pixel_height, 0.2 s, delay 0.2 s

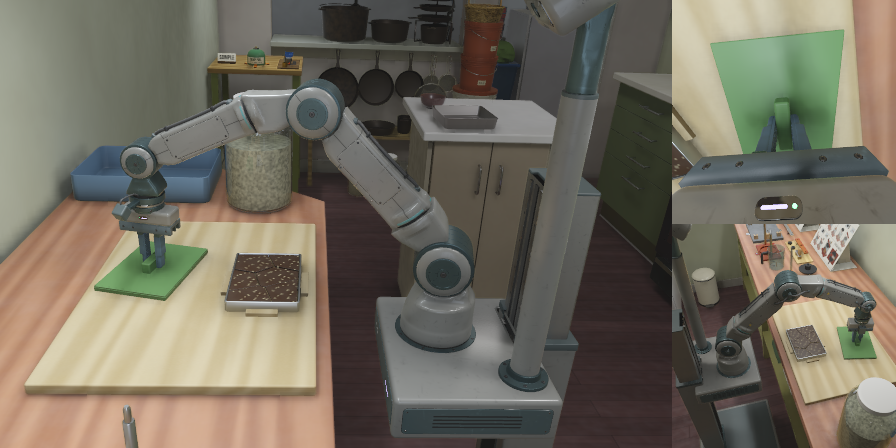R -359 604 1114, 0 100 0, -98 0 20, 19. Base. Camera 649, 1 41 91, 100 -3 0

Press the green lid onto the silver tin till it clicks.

R153253060500500500492 B500500500
